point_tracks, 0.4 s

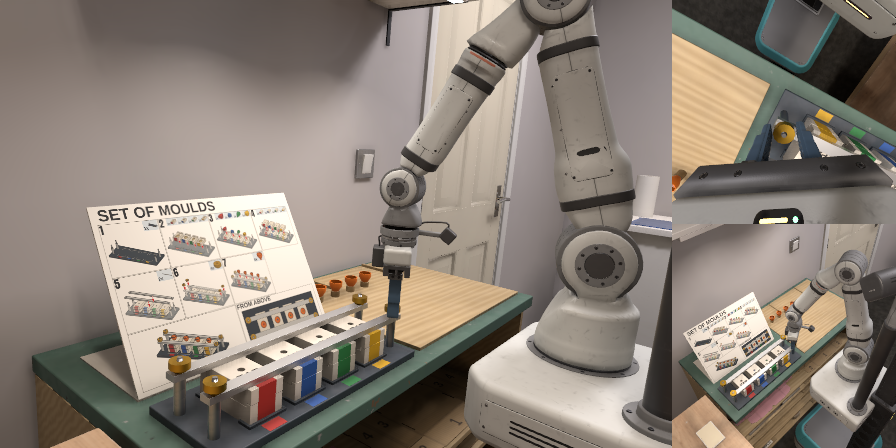R 106 154 926, -6 98 18, -13 17 -98, 34. Base. Camera 1286, 6 -98 -18
0: (397.5, 242.9, 0.904)
1: (392.4, 301.2, 0.952)
2: (392.0, 311.0, 0.899)
base: (0.000, 0.000, 0.000)

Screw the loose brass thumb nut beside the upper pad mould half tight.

0: (397.5, 243.0, 0.904)
1: (390.7, 300.8, 0.954)
2: (393.7, 311.5, 0.898)
